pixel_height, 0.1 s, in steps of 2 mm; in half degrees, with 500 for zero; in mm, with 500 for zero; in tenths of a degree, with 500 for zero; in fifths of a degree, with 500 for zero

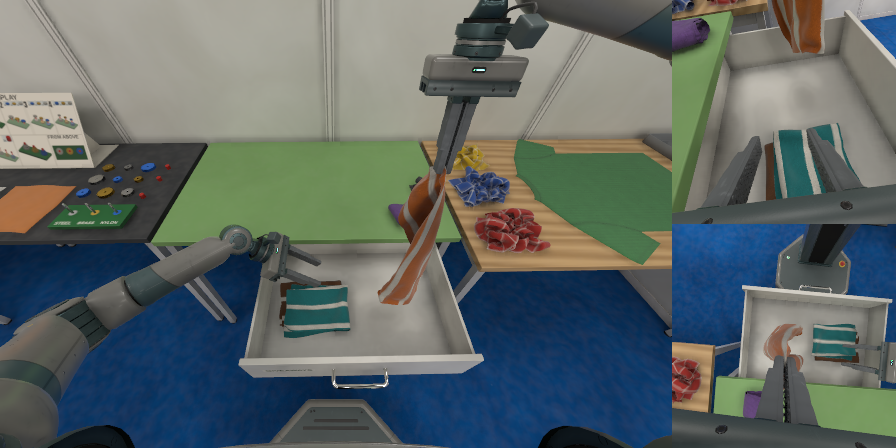R 195 266 380, -1 99 -17, -100 0 4, 3. L -62 668 396, 75 66 2, 2 0 -100, 61. Base. Head 0 48. Camera 1467, 0 75 67, 100 0 0

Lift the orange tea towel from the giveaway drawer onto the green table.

R443165601500515500497 L317272400501500496500 B500500500
